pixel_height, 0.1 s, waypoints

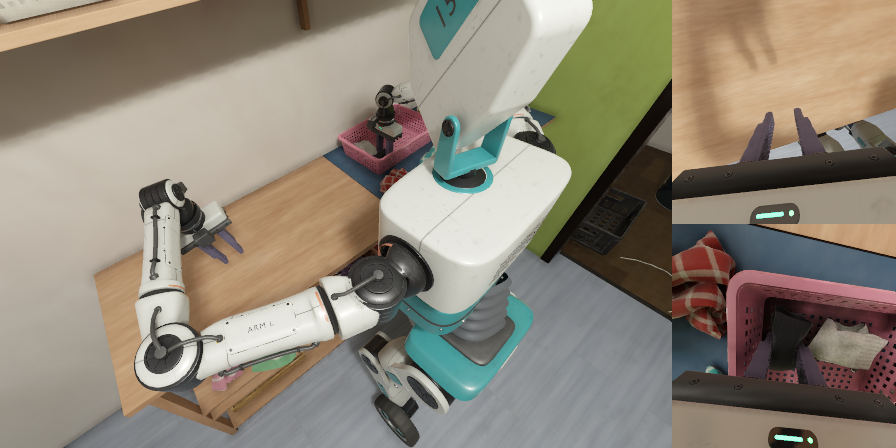R 127 751 992, 0 100 0, -64 0 77, 34. L -335 622 466, 13 97 19, 84 -21 51, 35. Base. Camera 773, -7 75 66, 100 9 0

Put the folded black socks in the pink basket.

R383159019500500500499 L230252151501501500500
